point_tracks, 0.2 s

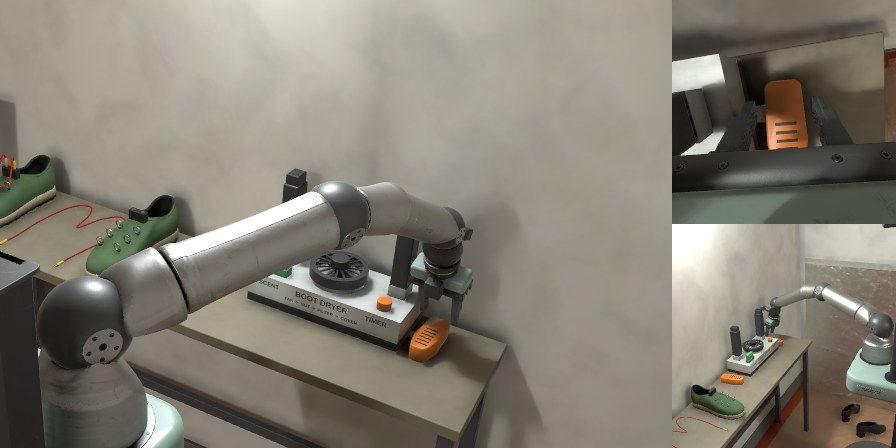R 206 171 1676, 5 74 67, 86 31 -40, 56. Base. Camera 975, 10 -88 -46
0: (440.6, 266.7, 1.595)
1: (421.1, 302.4, 1.691)
2: (456.0, 315.8, 1.661)
base: (0.000, 0.000, 0.000)

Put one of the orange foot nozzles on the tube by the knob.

0: (439.1, 274.7, 1.603)
1: (419.8, 309.9, 1.699)
2: (454.5, 323.3, 1.669)
